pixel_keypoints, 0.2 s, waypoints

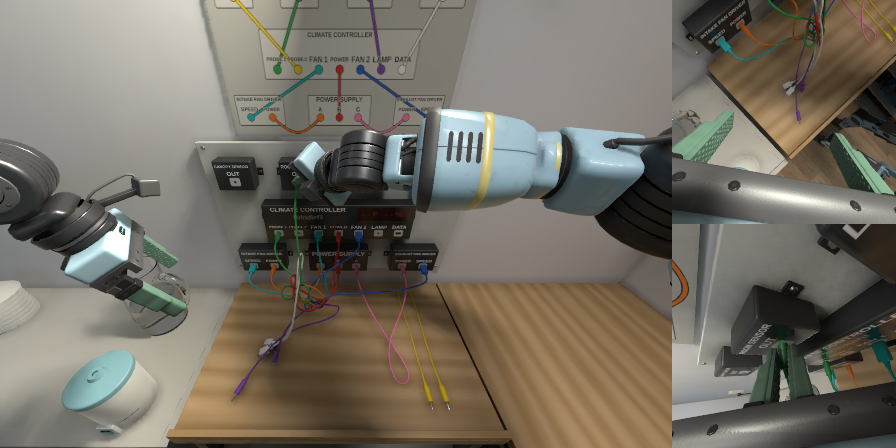R -76 -88 488, -54 -2 84, 65 62 44, 10. L -268 93 363, 30 65 69, 58 46 -68, 109. Base. Head 0 34. Camera 580, 0 -83 -55

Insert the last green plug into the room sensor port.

R493425496461434502468443492 L258516497 B500500500 E500500
